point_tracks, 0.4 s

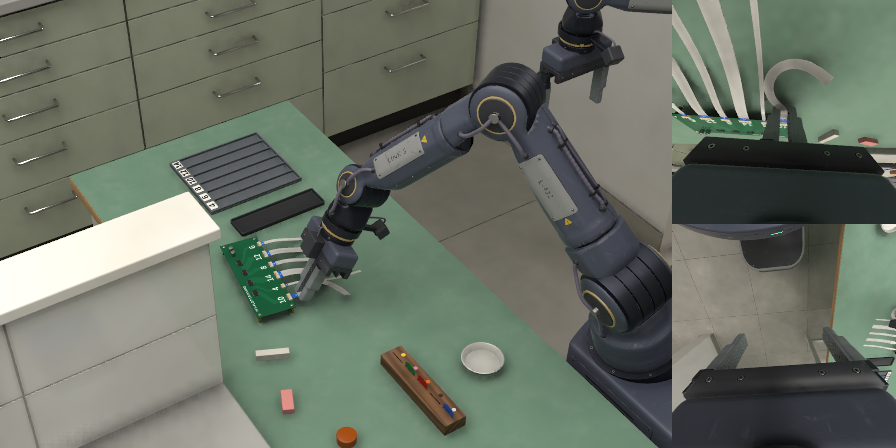R 392 -199 1884, 1 77 64, -85 35 -40, 110. L -54 115 1924, -44 79 42, 39 59 -71, 10. Camera 1347, -1 -77 -64
0: (577.0, 42.5, 1.807)
1: (597.0, 92.9, 1.910)
2: (537.9, 116.5, 1.858)
10: (334.7, 234.8, 1.874)
11: (307.0, 295.5, 1.913)
12: (300.5, 284.4, 1.934)

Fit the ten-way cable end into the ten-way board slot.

0: (577.3, 42.4, 1.807)
1: (597.1, 92.8, 1.910)
2: (538.0, 116.3, 1.858)
10: (331.6, 235.6, 1.872)
11: (303.6, 295.8, 1.913)
12: (297.7, 285.7, 1.932)
